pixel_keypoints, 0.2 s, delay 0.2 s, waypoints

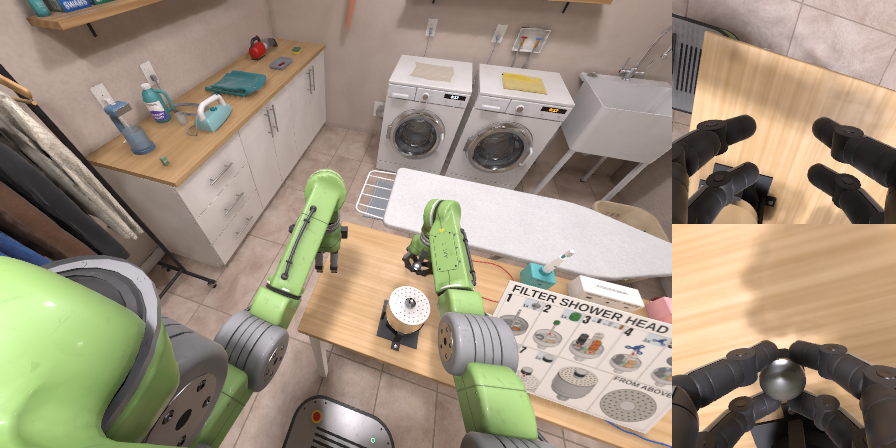R 263 136 836, 0 62 78, 86 40 -32, 6, tips 19 -11 145, 18 11 144, -18 9 144, -18 -10 144. L -21 94 710, 0 63 77, 6 -77 63, 37, tips 18 26 146, 18 -27 146, -18 -25 146, -18 25 146. Base. Camera 1681, 0 -63 -77

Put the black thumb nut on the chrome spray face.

R592527430579560434584562440t499511496i500485494m500488495r500514494 L490510499492539496491561503t500500500i500499500m500500500r500500500 B500499500
